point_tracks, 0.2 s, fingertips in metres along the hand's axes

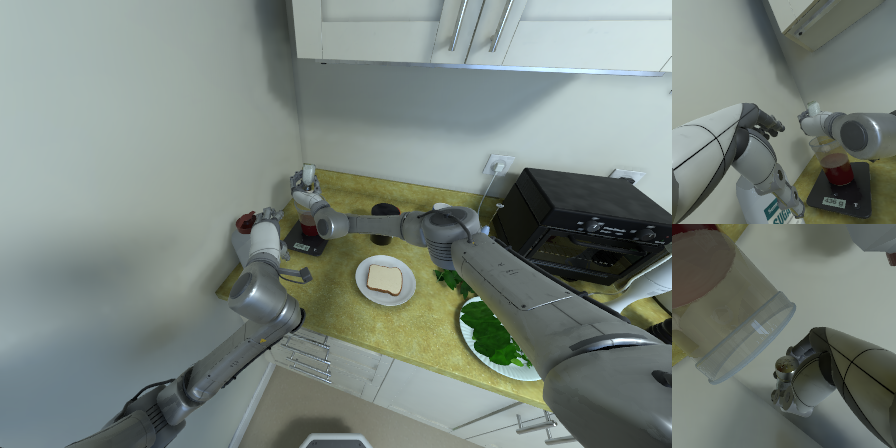R -99 -164 807, 10 -84 54, -99 -7 8, 20, tips 15 29 133, 25 60 135, 8 71 135, -11 71 131. L -143 31 609, 6 6 100, 28 96 -7, 104, tips 9 10 133, 25 -112 135, 6 -113 135, -11 -113 131. Base. Head 0 41. Camera 654, 0 -75 -66
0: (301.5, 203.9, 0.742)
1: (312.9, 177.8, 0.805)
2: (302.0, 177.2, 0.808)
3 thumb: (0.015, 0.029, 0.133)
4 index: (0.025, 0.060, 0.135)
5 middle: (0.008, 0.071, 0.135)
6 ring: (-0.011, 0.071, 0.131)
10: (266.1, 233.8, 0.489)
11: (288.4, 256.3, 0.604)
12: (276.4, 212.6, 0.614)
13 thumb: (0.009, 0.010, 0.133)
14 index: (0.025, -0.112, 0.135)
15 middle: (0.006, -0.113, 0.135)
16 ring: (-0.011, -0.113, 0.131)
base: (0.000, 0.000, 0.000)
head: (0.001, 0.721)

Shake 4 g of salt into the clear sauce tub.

0: (303.1, 205.0, 0.756)
1: (309.9, 177.2, 0.812)
2: (303.2, 177.6, 0.816)
3 thumb: (0.006, 0.057, 0.123)
4 index: (0.024, 0.053, 0.133)
5 middle: (0.007, 0.058, 0.129)
6 ring: (-0.011, 0.064, 0.129)
10: (266.0, 233.8, 0.489)
11: (288.3, 256.3, 0.604)
12: (276.3, 212.6, 0.613)
